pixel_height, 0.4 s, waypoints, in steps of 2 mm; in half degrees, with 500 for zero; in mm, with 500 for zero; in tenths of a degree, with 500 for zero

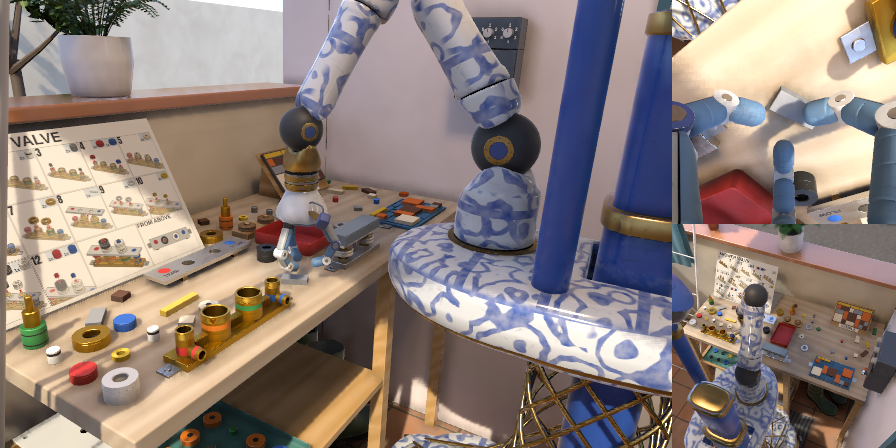R -52 379 866, 1 100 1, -100 1 6, 33, tips 0 -24 133, 21 12 133, -21 12 132. Base. Camera 1193, 1 32 95, 100 -3 0

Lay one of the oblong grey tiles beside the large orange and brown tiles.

R300278393499499501500t500500500i500500500m500500500 B500500500
